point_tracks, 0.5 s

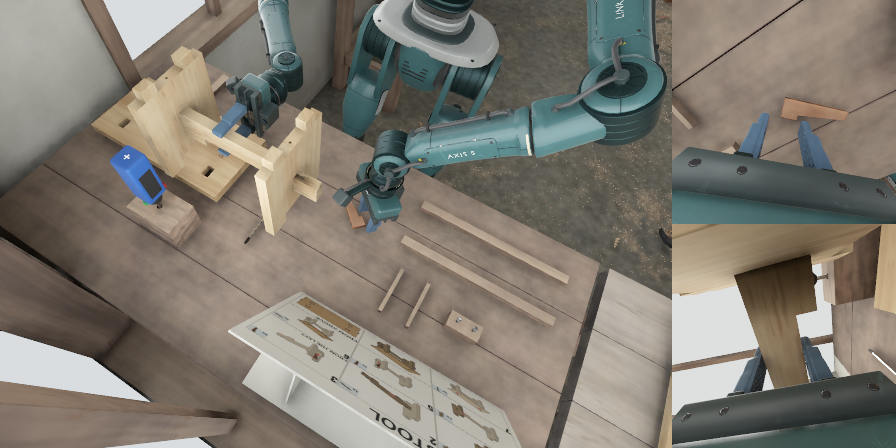R -204 -152 713, -51 75 -42, -7 45 89, 44. L 67 -15 819, -12 47 87, -28 -86 43, 40. Base. Camera 750, 6 -45 -89
0: (261.4, 98.0, 0.764)
1: (219.3, 127.4, 0.685)
2: (225.7, 149.8, 0.742)
10: (380.0, 183.8, 0.714)
11: (362.6, 204.0, 0.831)
12: (371.6, 228.5, 0.806)
base: (0.000, 0.000, 0.000)

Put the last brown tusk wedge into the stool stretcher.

0: (261.5, 97.3, 0.762)
1: (219.8, 128.2, 0.688)
2: (225.3, 147.4, 0.736)
10: (378.4, 185.5, 0.733)
11: (361.2, 205.3, 0.850)
12: (369.9, 229.3, 0.824)
